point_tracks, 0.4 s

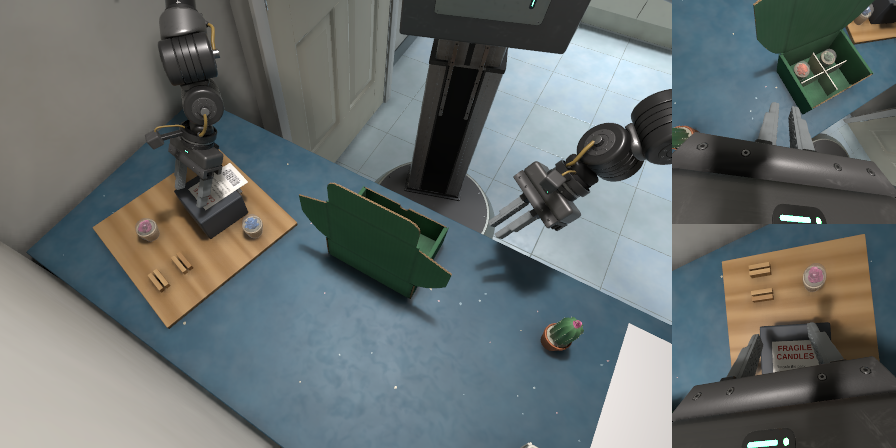R -309 -68 894, -29 77 56, -75 -55 36, 63. L 301 6 770, -61 56 56, -30 -82 49, 16. Base. Camera 857, -4 -50 -86
0: (196.2, 141.7, 0.827)
1: (202.5, 201.7, 0.879)
2: (178.0, 181.3, 0.909)
10: (558.0, 186.3, 0.703)
11: (494.1, 218.2, 0.779)
12: (503.6, 234.1, 0.762)
base: (0.000, 0.000, 0.000)

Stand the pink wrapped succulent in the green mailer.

0: (151.7, 155.4, 0.834)
1: (159.5, 214.0, 0.887)
2: (137.3, 192.7, 0.917)
10: (558.2, 186.6, 0.703)
11: (494.3, 218.4, 0.779)
12: (503.8, 234.4, 0.762)
